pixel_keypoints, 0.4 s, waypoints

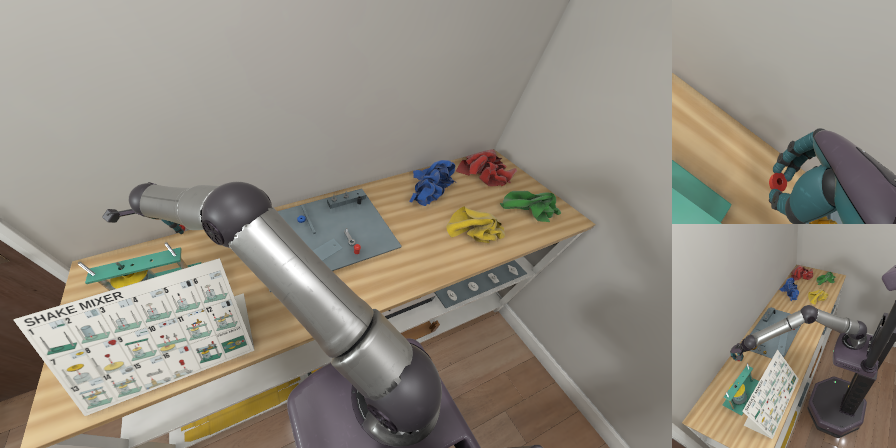R -478 7 840, 0 66 75, -39 -70 61, 17, tips 15 31 124, 24 63 126, 6 62 125, -10 42 56, -22 42 51. Base. Camera 833, 0 -66 -75

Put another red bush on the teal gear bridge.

R259485383289532403286526390t501508498i499496499m501496499r500500500l501499501
